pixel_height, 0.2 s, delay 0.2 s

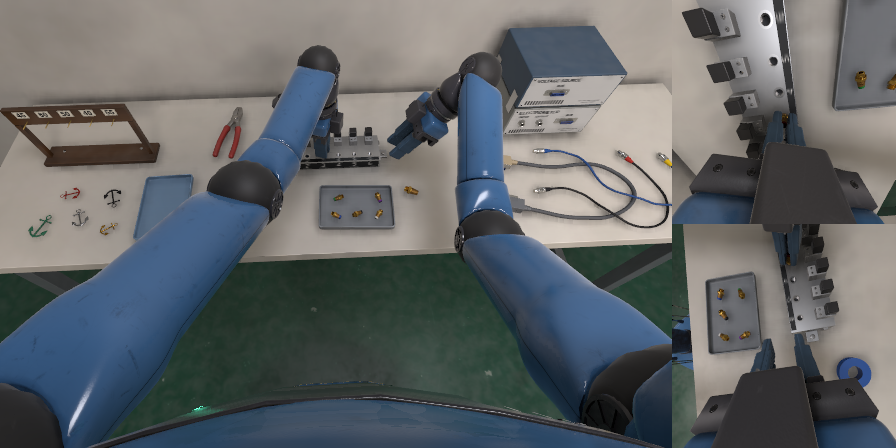R 136 618 564, -57 82 -3, -4 0 100, 30. L -32 657 588, 0 100 0, -29 0 -96, 8. Camera 705, 0 86 50, 100 0 0

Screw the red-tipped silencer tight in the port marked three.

R395145086 L322149047500595500492
